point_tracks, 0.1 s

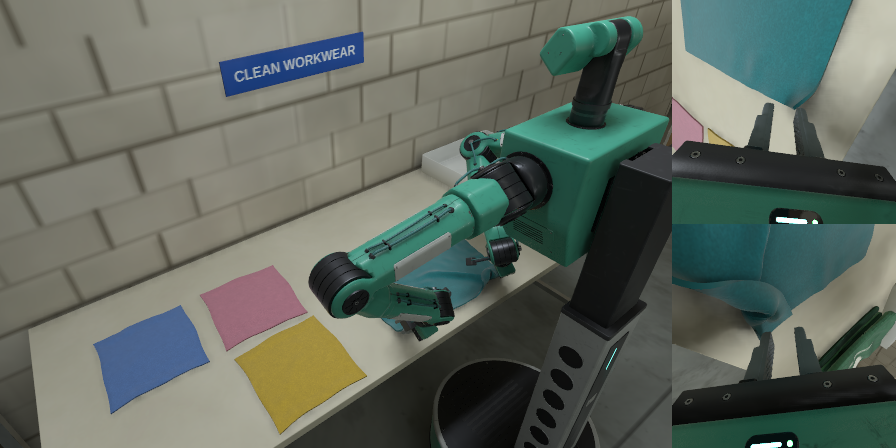R 538 132 1442, 28 25 92, -31 -89 34, 24. L 193 294 1259, -29 42 86, 51 83 -23, 24. Base. Camera 1025, -5 -81 -58
0: (499.8, 256.1, 1.331)
1: (500.3, 269.0, 1.434)
2: (494.5, 256.6, 1.449)
10: (420.6, 314.7, 1.156)
11: (405.8, 331.3, 1.254)
12: (397.6, 317.9, 1.264)
base: (0.000, 0.000, 0.000)

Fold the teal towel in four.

0: (500.2, 254.7, 1.309)
1: (500.8, 267.8, 1.413)
2: (494.9, 255.3, 1.428)
10: (420.9, 314.7, 1.141)
11: (405.9, 331.4, 1.239)
12: (397.5, 317.8, 1.250)
